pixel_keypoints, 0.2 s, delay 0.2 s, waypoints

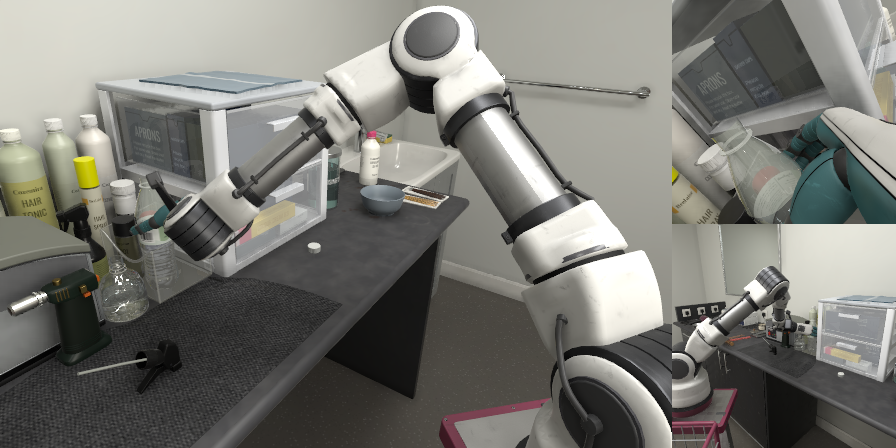R -326 -7 776, -85 22 47, 37 -39 84, 71, tips 15 3 124, 21 90 125, 3 90 126, -13 90 121. Camera 479, 4 -90 -43

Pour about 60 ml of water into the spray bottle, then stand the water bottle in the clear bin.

R368465495300507490341476500t500495500i500506500m501507499r500507500
